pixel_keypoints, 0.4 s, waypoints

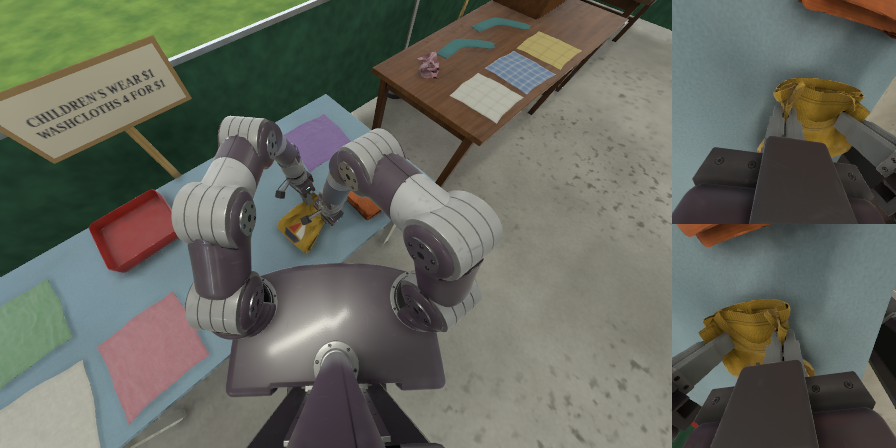R -36 -23 858, -12 24 96, 68 72 -9, 7. L -108 -92 892, 17 52 84, 67 56 -48, 6. Base. Camera 844, 0 -42 -91

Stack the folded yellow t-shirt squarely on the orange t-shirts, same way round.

R493455370489468391493471394 L449423356467452386464449379 B500500500
